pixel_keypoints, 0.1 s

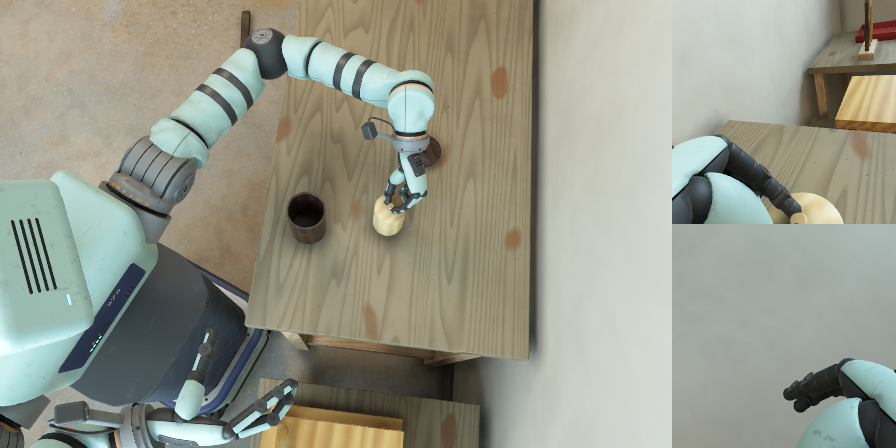R -91 145 553, 53 -78 33, 85 50 -19, 81, tips 13 -10 103, 18 89 104, 3 90 105. L 106 -36 983, -41 56 72, -63 -75 22, 2, tips 13 -29 104, 14 -49 105, 5 -37 53. Camera 1893, 0 -30 -95

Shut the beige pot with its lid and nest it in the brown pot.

R339860498372667498450745498 L591402482552460483558470484t501495498i500504499m500500500
